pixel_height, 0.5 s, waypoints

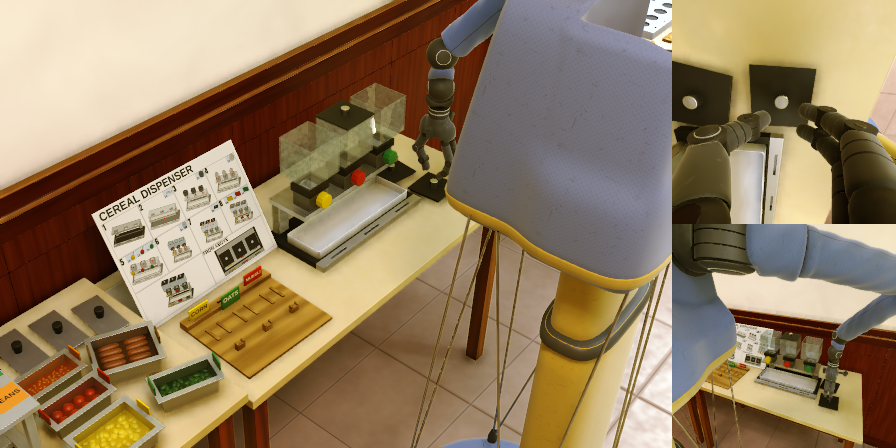R 305 1436 2189, 1 100 -1, 78 -2 -62, 36, tips 0 -30 177, 15 28 178, -15 29 178. Base. Camera 1522, 1 60 80, 100 -1 0

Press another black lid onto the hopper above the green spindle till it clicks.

R433168077501500501499t500500500i500500500m500500500 B500500500
